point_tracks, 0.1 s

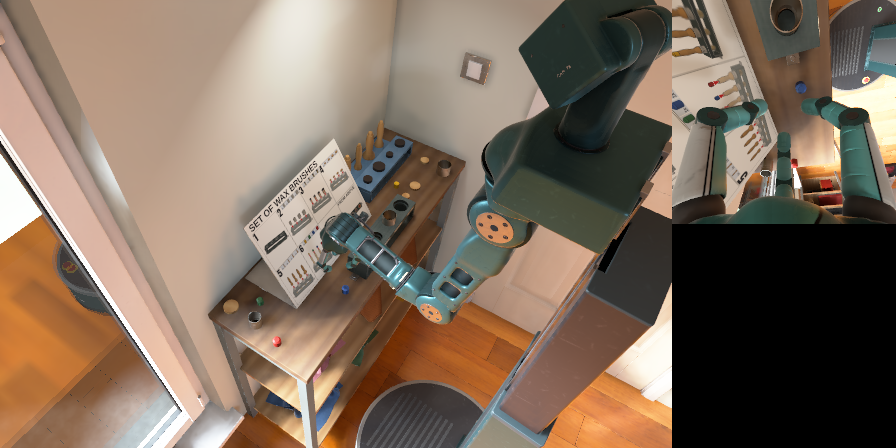R 5 102 1358, -1 62 78, 21 77 -61, 47, tips 0 -31 152, 28 16 152, -28 16 152. Base. Camera 1233, 1 -64 -77
0: (337.3, 233.8, 1.264)
1: (334.2, 250.1, 1.378)
2: (339.3, 269.8, 1.338)
3: (0.000, -0.031, 0.152)
4: (0.028, 0.016, 0.152)
5: (-0.028, 0.016, 0.152)
base: (0.000, 0.000, 0.000)

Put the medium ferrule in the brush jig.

0: (317.7, 248.2, 1.241)
1: (314.1, 263.7, 1.355)
2: (322.7, 283.4, 1.316)
3: (0.000, -0.032, 0.152)
4: (0.029, 0.017, 0.152)
